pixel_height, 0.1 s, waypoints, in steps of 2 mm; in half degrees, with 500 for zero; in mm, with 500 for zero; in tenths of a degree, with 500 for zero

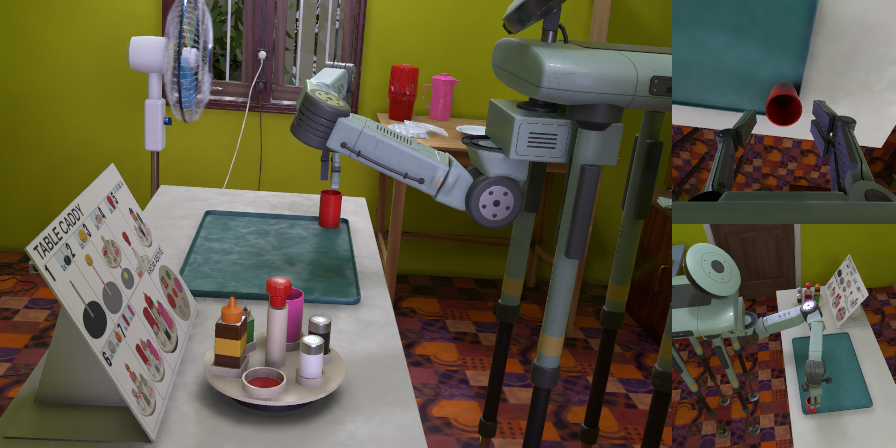R 26 476 1790, 0 100 0, -17 0 99, 70. Base. Camera 1401, 2 31 95, 100 -7 0

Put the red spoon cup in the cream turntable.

R331181458 B500500500
